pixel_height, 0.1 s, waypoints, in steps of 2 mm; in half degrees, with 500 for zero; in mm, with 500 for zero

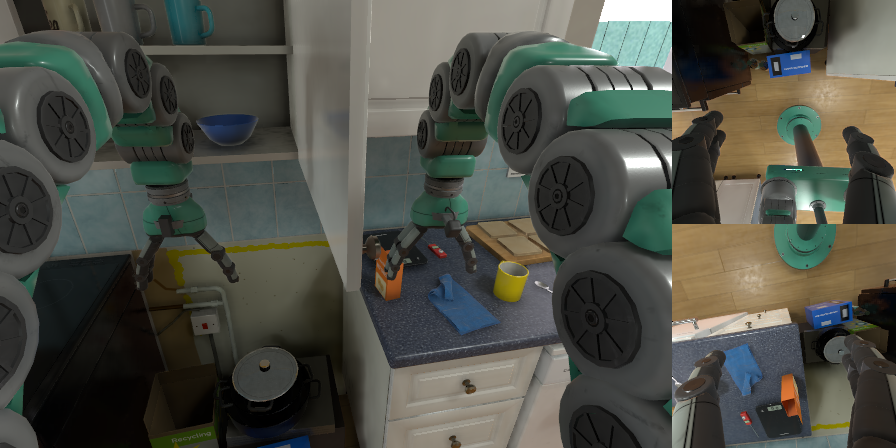R 171 360 531, 0 100 0, -100 0 -7, 126, tips 0 -75 146, 12 74 147, -12 74 147. L -255 360 501, 0 100 0, 100 0 7, 126, tips 0 75 145, 12 -74 147, -12 -74 147. Camera 1521, 0 46 89, 100 0 0

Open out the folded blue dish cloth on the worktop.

hold
